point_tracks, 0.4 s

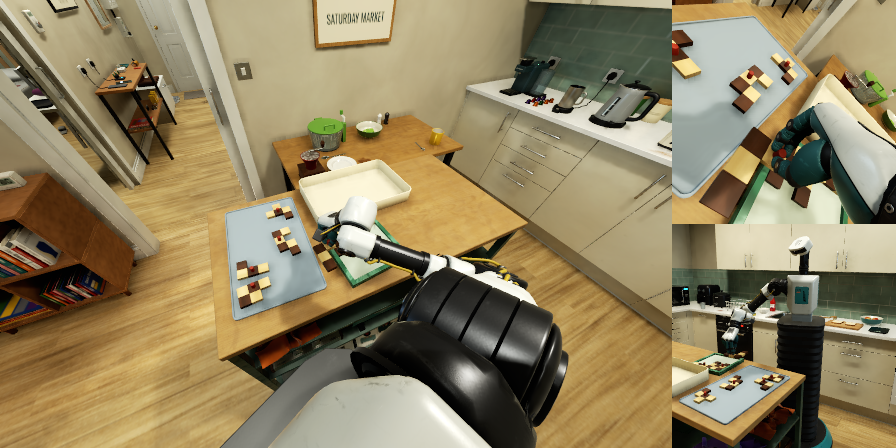R -22 54 712, -2 68 73, -58 -60 55, 4, tips 15 36 124, 24 55 125, 6 55 125, -10 42 56, -22 41 51. Base. Head -44 47. Camera 668, 0 -68 -73
0: (327.7, 213.1, 0.624)
1: (330.2, 242.6, 0.705)
2: (325.9, 237.7, 0.718)
3: (0.015, 0.036, 0.124)
4: (0.024, 0.055, 0.125)
5: (0.006, 0.055, 0.125)
6: (-0.010, 0.042, 0.056)
7: (-0.022, 0.041, 0.051)
base: (0.000, 0.000, 0.000)
head: (-0.770, 0.818)

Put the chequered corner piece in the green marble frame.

0: (345.6, 206.4, 0.643)
1: (344.3, 235.7, 0.724)
2: (343.3, 231.0, 0.737)
3: (0.016, 0.044, 0.121)
4: (0.023, 0.050, 0.123)
5: (0.006, 0.052, 0.123)
6: (-0.011, 0.042, 0.056)
7: (-0.021, 0.041, 0.051)
